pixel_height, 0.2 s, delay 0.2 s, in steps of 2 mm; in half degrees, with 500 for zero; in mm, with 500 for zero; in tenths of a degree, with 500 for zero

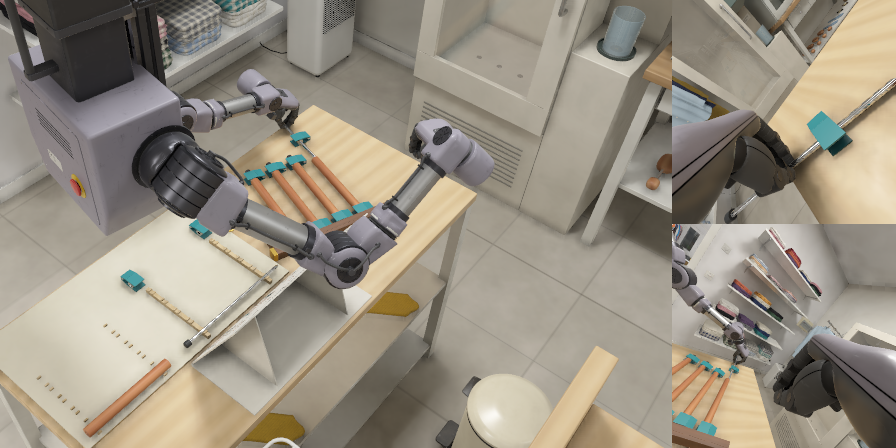R 238 1088 1264, -18 87 46, -32 -50 81, 0, tips 14 40 124, 21 50 125, 5 50 124, -12 41 60, -27 39 55. L -76 1411 1735, -6 99 15, -82 4 -58, 2, tips 15 -38 124, 21 -55 125, 5 -55 125, -12 -43 56, -28 -41 51. Base. Camera 2231, 4 73 69, 100 -5 0

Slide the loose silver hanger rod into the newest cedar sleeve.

R415149571500500500501t502504499i500498499m500499500r500500500l500500500 L284123409499502499498t503483493i499511495m500506497r500500500l500500500 B500500500
